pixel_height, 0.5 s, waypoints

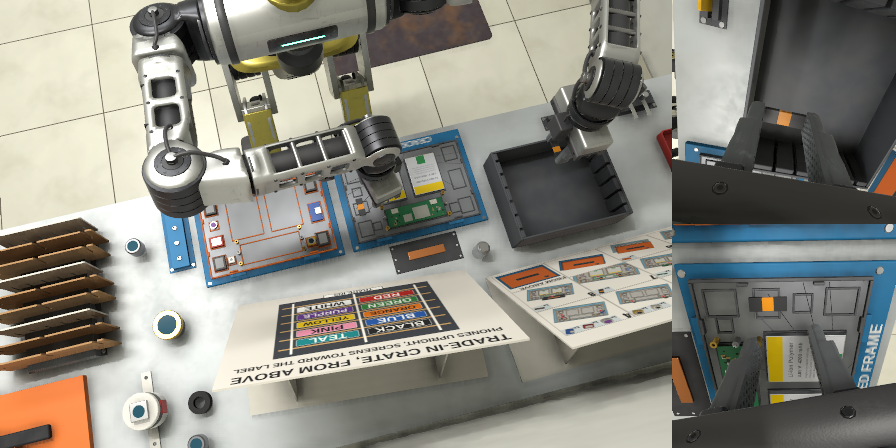R 45 946 353, 0 100 0, -44 0 90, 40. L 373 890 410, 0 100 0, 24 0 -97, 33. Base. Camera 989, -2 96 29, 100 2 0

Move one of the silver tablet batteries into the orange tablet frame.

R372188041500458500500 L557146099500500501496 B500500500
